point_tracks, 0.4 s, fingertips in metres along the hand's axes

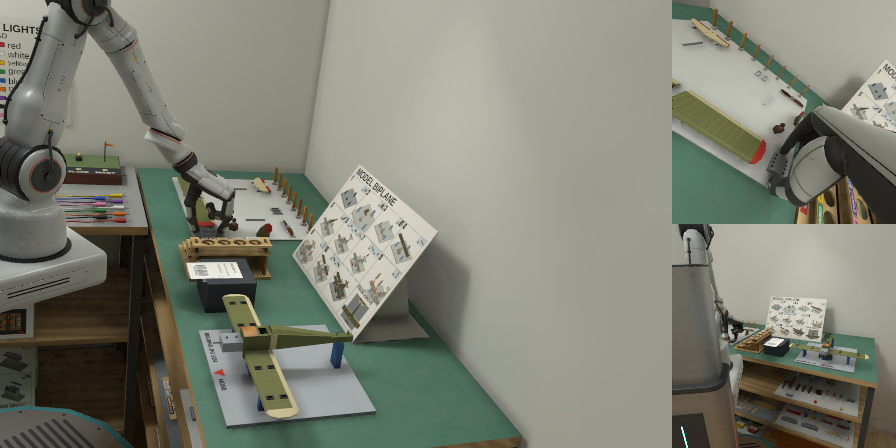R -343 8 1861, -16 91 37, 93 1 37, 27, tips 22 32 177, 21 100 178, 9 62 105, -14 57 94, -30 55 85. Base. Camera 793, 16 -91 -38
0: (212.0, 184.2, 1.816)
1: (199.1, 225.7, 1.852)
2: (216.6, 225.9, 1.869)
3 thumb: (0.022, 0.032, 0.177)
4 index: (0.021, 0.100, 0.178)
5 middle: (0.009, 0.062, 0.105)
6 ring: (-0.014, 0.057, 0.094)
7 little: (-0.030, 0.055, 0.085)
base: (0.000, 0.000, 0.000)

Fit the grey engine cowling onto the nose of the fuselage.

0: (212.0, 184.1, 1.816)
1: (200.4, 225.6, 1.853)
2: (215.2, 225.8, 1.868)
3 thumb: (0.022, 0.037, 0.176)
4 index: (0.021, 0.095, 0.178)
5 middle: (0.008, 0.061, 0.105)
7 little: (-0.030, 0.056, 0.085)
